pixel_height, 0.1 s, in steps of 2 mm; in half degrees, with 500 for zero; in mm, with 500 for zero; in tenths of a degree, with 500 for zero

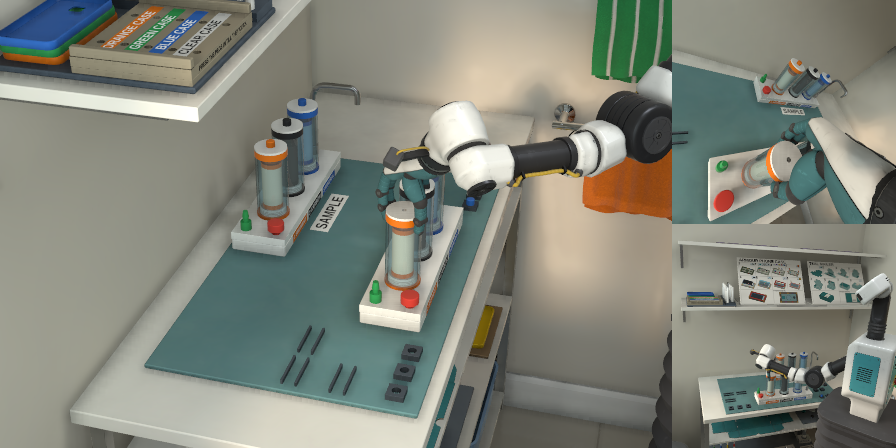R 99 905 1532, 0 100 0, -54 0 84, 50, tips 10 14 124, 26 78 126, 8 80 125, -10 43 56, -22 42 51. Base. Camera 1889, 0 51 86, 100 1 0

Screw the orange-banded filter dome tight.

R403218492500499500486t511528494i497485497m498482495r500500500l501499501 B500500500
